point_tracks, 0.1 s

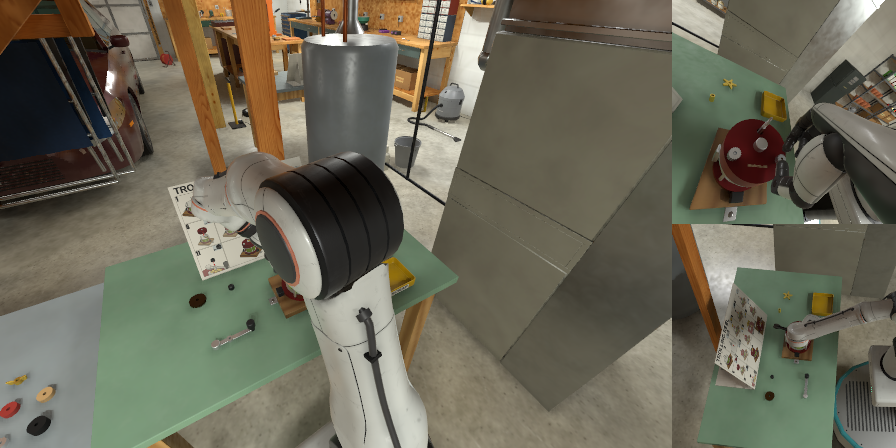R -99 123 765, 4 77 63, 99 -9 5, 6, tips 24 46 154, 25 87 157, 9 61 99, -14 58 86, -31 57 77. Base. Camera 722, 0 -77 -63
0: (291.4, 235.8, 0.689)
1: (292.5, 270.2, 0.764)
2: (302.5, 269.2, 0.765)
3: (0.024, 0.046, 0.154)
4: (0.025, 0.087, 0.157)
5: (0.009, 0.061, 0.099)
6: (-0.014, 0.058, 0.086)
7: (-0.031, 0.057, 0.077)
base: (0.000, 0.000, 0.000)

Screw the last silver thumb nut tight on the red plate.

0: (291.9, 236.0, 0.686)
1: (293.4, 271.3, 0.759)
2: (302.2, 266.8, 0.770)
3: (0.025, 0.046, 0.154)
4: (0.025, 0.086, 0.156)
5: (0.009, 0.061, 0.102)
6: (-0.014, 0.058, 0.091)
7: (-0.031, 0.057, 0.081)
base: (0.000, 0.000, 0.001)
